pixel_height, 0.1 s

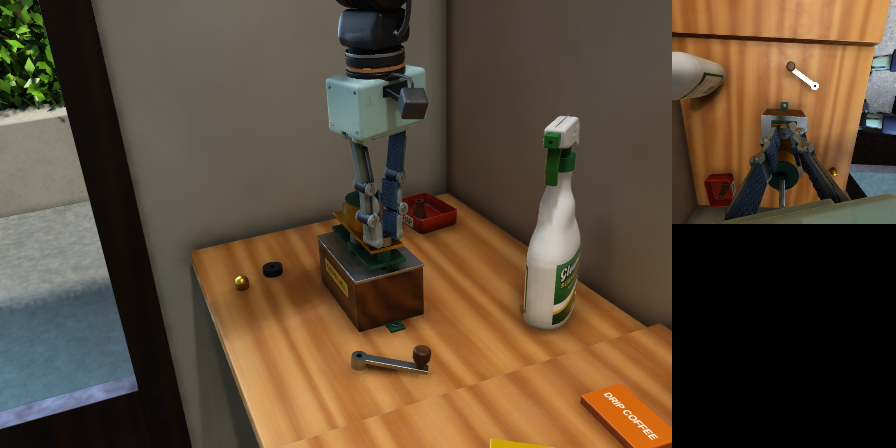R 31 334 695, 0 100 1, -78 0 -62, 18. Base. Camera 466, -3 43 90, 100 7 0

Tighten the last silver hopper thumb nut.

R382223132499558501491
